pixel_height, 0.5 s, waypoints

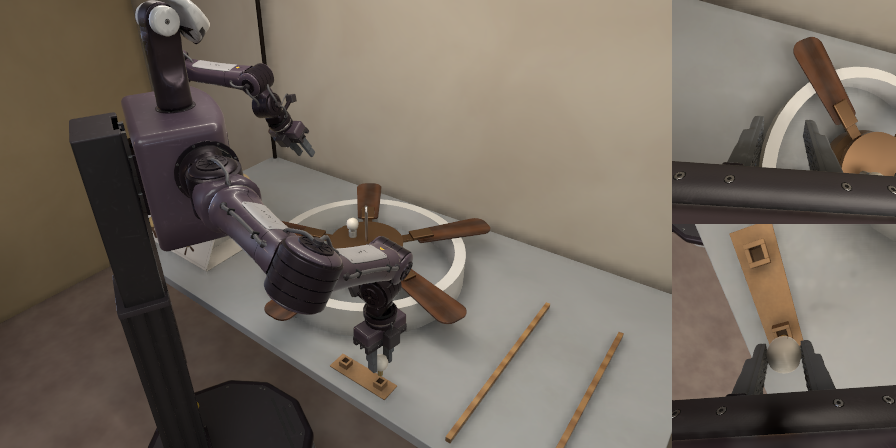R 61 864 810, 0 100 1, 78 -1 62, 34. L -123 659 1479, 43 84 33, 79 -17 -60, 41. Base. Camera 944, -2 53 85, 100 4 0

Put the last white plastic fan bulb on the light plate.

R379310159499487500497 L304151285500500500500 B500500500
